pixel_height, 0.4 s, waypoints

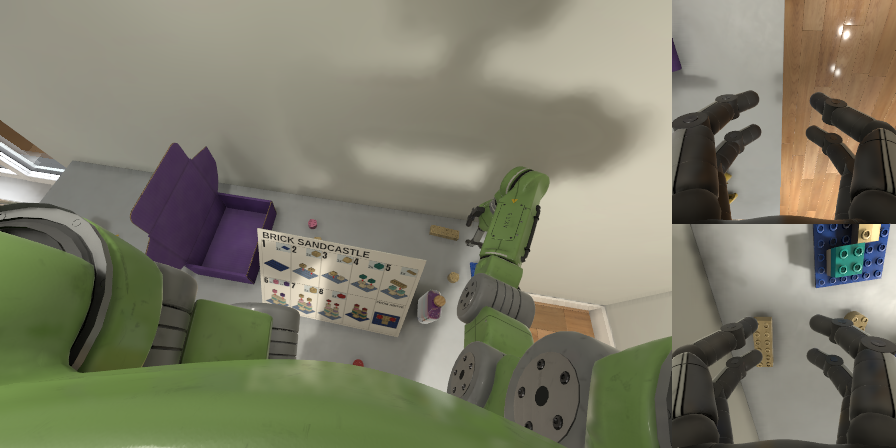R 430 768 358, 1 100 0, -23 0 -97, 46, tips 18 -31 146, 18 31 147, -18 31 147, -18 -31 147. L -496 661 29, 0 100 0, -17 0 -98, 46, tips 18 31 147, 18 -31 147, -18 -31 147, -18 31 147. Base. Camera 882, 0 89 45, 100 0 0

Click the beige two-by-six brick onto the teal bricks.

R453222094500505501500t500499500i500500500m500500500r500500499 L109348222500500500501t500500500i500500500m500500500r500500500 B500500500
